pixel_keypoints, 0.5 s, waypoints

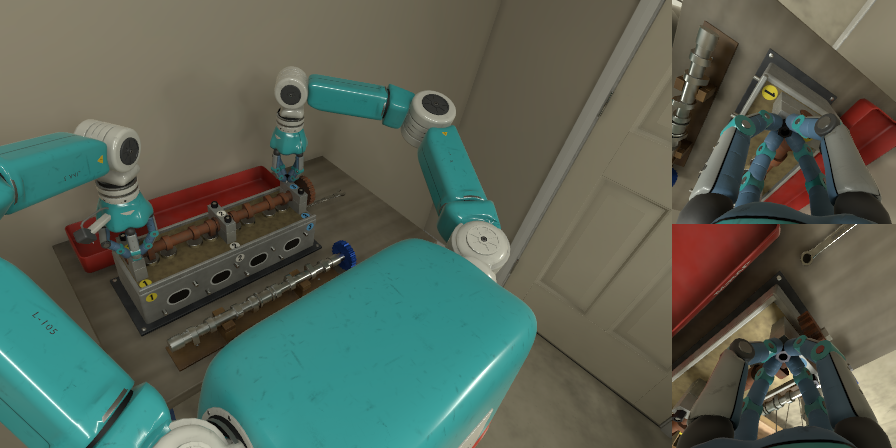R -115 -115 997, -11 76 64, 74 50 -45, 9, tips 0 -11 123, 10 0 123, 0 11 123, -12 0 123. L -362 47 758, -12 76 64, -86 24 -44, 8, tips 0 12 123, 11 0 123, 0 -10 123, -11 0 123. Base. Camera 732, 12 -76 -64

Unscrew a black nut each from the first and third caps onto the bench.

R453356498448423494455426503t500511494i486500492m500484491r515500492 L286455496294539496303531497t500490494i487499493m500515491r513499493 B500500500
